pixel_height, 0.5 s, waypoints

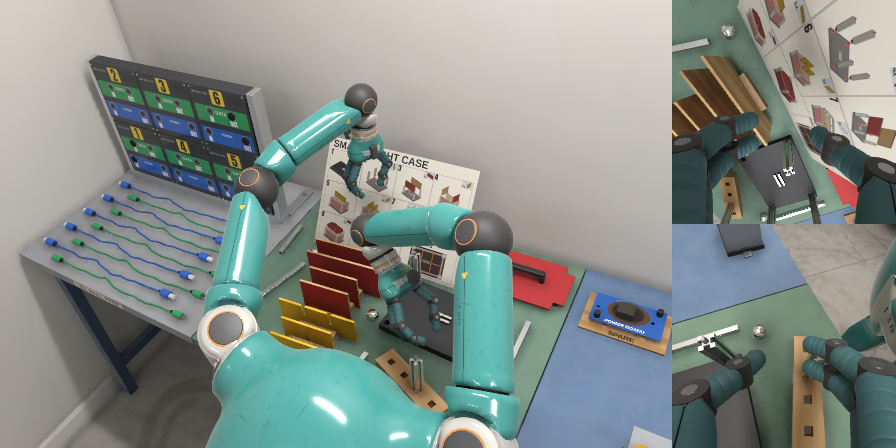R 67 962 766, 42 70 -58, -78 -5 -62, 32, tips 0 -25 145, 12 25 147, -12 24 146. L -23 875 1152, 0 100 0, 87 0 50, 45, tips 0 32 145, 12 -30 146, -12 -30 146. Base. Camera 1124, -8 65 76, 99 12 0

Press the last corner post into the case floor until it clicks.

R408342155498514499501t500500500i500500500m500500500 L369184250500500500501t500500500i500500500m500500500
